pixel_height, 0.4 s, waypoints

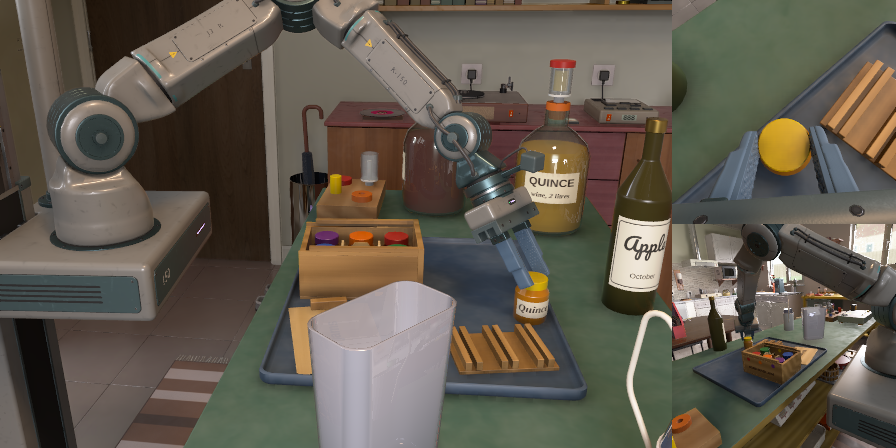R 279 389 840, 42 82 -39, -68 0 -73, 39. Camera 466, 0 35 94, 100 1 0

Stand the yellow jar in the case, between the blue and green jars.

R532264092500500500490
